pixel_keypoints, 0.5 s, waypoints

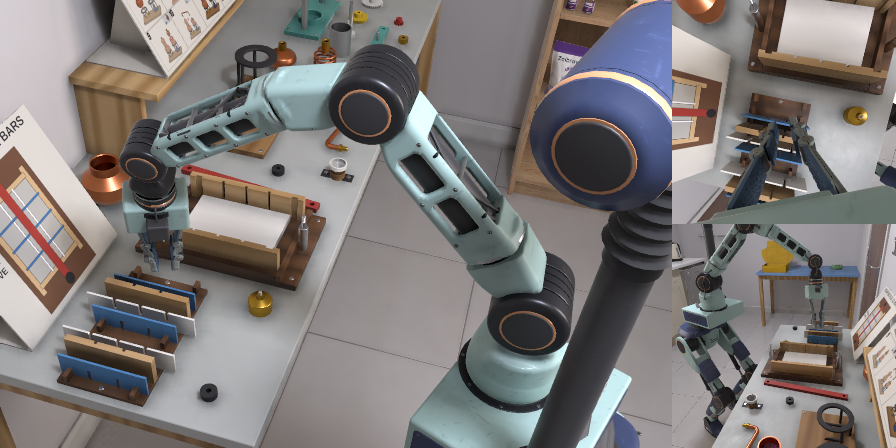R -288 58 1304, -10 57 82, 98 -7 18, 21. Base. Camera 1807, 6 -74 -67

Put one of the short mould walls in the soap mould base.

R297567440277641429295617445 B500500500
